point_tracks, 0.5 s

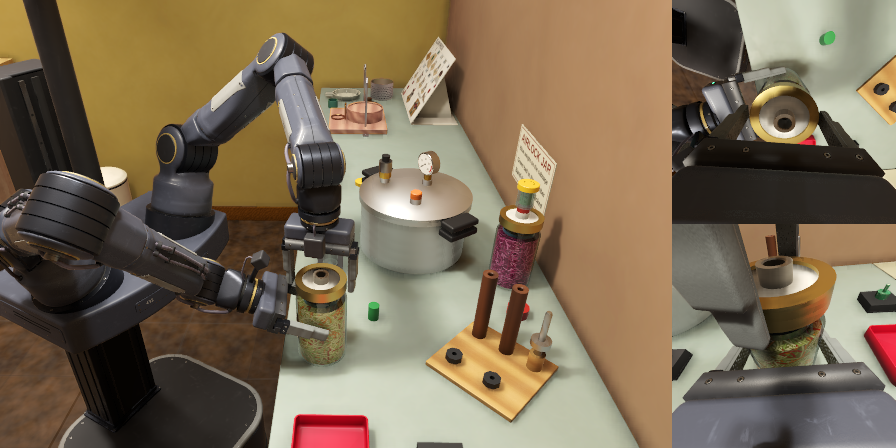R -29 169 941, 93 30 22, 4 52 -85, 93. L -27 100 900, 0 86 52, 98 11 -19, 101. Base. Camera 723, 0 -86 -52
0: (257.9, 296.4, 0.914)
1: (319.4, 294.5, 0.989)
2: (320.0, 335.3, 0.893)
10: (318.6, 221.1, 0.838)
11: (353.1, 283.5, 0.888)
12: (287.5, 274.4, 0.911)
base: (0.000, 0.000, 0.000)

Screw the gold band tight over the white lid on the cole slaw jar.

0: (258.0, 296.6, 0.914)
1: (319.4, 296.4, 0.985)
2: (320.0, 333.6, 0.897)
10: (318.5, 221.4, 0.838)
11: (342.5, 282.4, 0.892)
12: (297.1, 276.1, 0.907)
